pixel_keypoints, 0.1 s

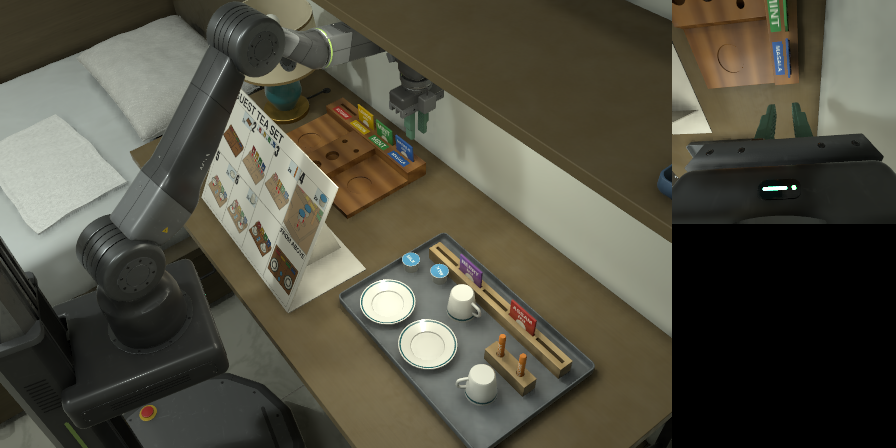R 176 -206 1510, 8 67 74, 82 -46 33, 22. Base. Camera 1126, -10 -68 -72

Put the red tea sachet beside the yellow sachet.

R592316473582389476597376476 B500500500
